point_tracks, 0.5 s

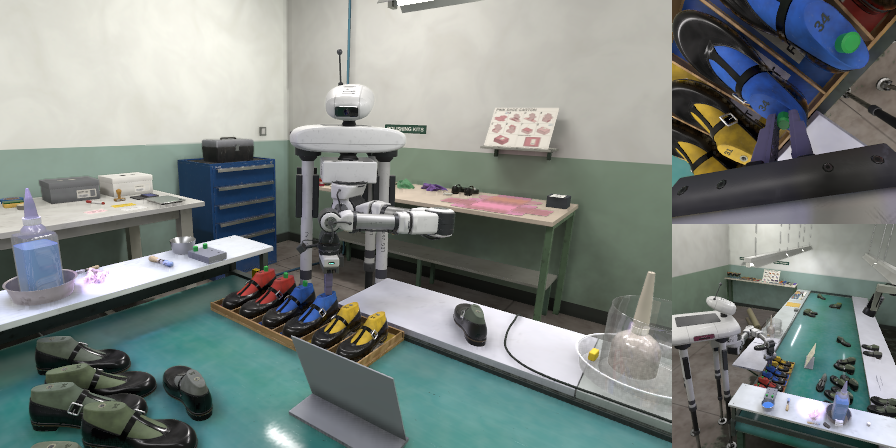R -25 205 1326, -2 97 24, -16 -24 96, 14. Base. Camera 1326, 2 -97 -24
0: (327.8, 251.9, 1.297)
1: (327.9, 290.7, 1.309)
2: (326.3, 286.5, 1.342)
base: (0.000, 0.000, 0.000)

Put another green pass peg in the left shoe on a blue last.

0: (328.0, 251.9, 1.297)
1: (328.5, 291.7, 1.302)
2: (326.2, 285.5, 1.350)
